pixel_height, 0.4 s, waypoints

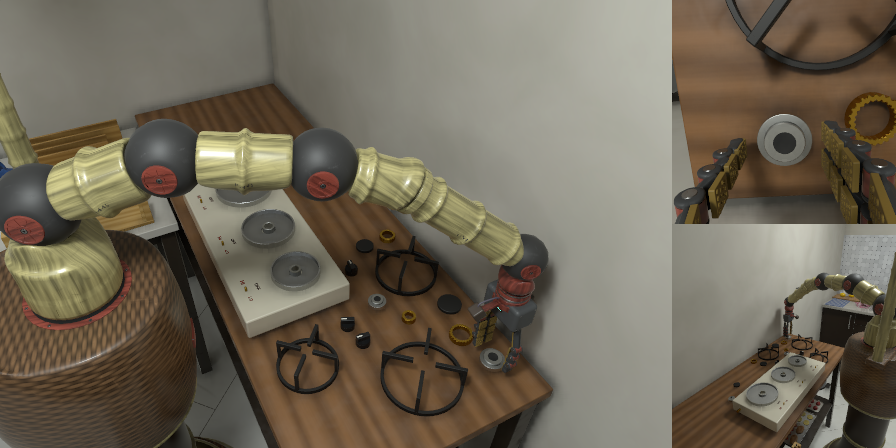R 329 955 689, 0 100 0, -44 0 90, 68. Base. Camera 1008, -1 66 76, 100 1 0

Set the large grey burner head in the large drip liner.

R493355032 B500500500
